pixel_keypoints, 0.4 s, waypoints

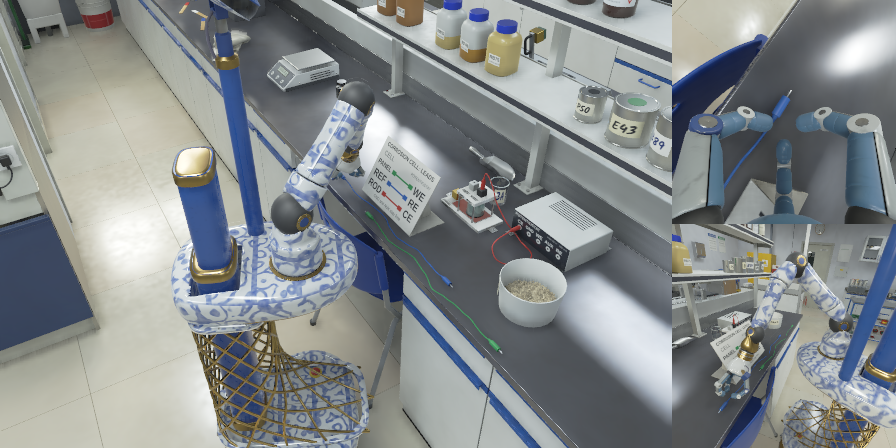R 33 -185 2079, -6 29 96, 77 -59 23, 29, tips 0 -23 133, 20 12 132, -19 11 133. Base. Camera 2022, -5 -78 -62

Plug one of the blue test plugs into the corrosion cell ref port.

R512409513503435512512422513t500500500i500500500m500500500 B500500500
